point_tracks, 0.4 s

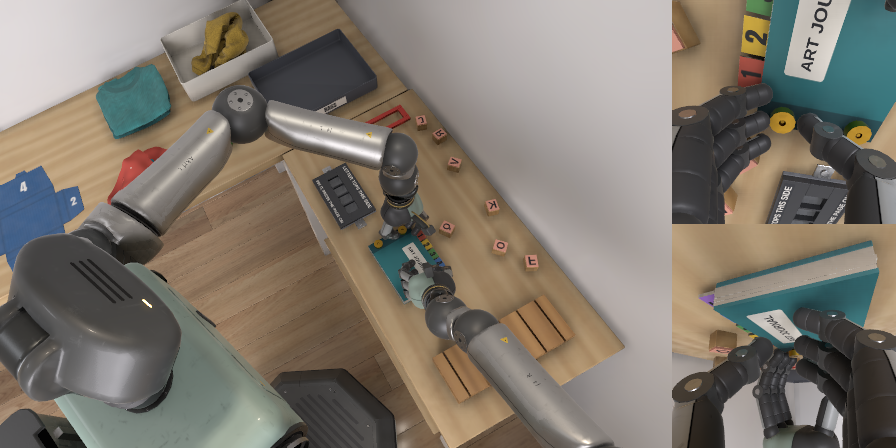R 190 105 1092, -2 -25 97, -96 27 5, 16, tips 0 -18 145, 23 16 147, 0 16 146, -23 16 147. L 155 11 1159, 15 44 88, -80 58 -16, 21, tips 0 20 145, 23 -18 147, 0 -19 146, -23 -17 147. Base. Camera 1892, -15 -45 -88
0: (432.7, 291.5, 0.976)
1: (429.2, 268.6, 1.091)
2: (413.4, 272.9, 1.093)
3: (0.000, -0.018, 0.145)
4: (0.023, 0.016, 0.147)
5: (0.000, 0.016, 0.146)
6: (-0.023, 0.016, 0.147)
10: (399.6, 203.1, 1.053)
11: (394.3, 232.8, 1.156)
12: (407.9, 222.6, 1.162)
13: (0.000, 0.020, 0.145)
14: (0.023, -0.018, 0.147)
15: (0.000, -0.019, 0.146)
16: (-0.023, -0.017, 0.147)
base: (0.000, 0.000, 0.000)

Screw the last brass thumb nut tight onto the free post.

0: (432.5, 293.4, 0.982)
1: (429.4, 270.7, 1.097)
2: (413.7, 275.0, 1.099)
4: (0.023, 0.022, 0.149)
10: (399.9, 203.1, 1.055)
11: (399.0, 231.9, 1.157)
12: (403.5, 224.0, 1.165)
13: (0.000, 0.011, 0.142)
14: (0.023, -0.013, 0.145)
15: (0.000, -0.015, 0.145)
16: (-0.023, -0.012, 0.145)
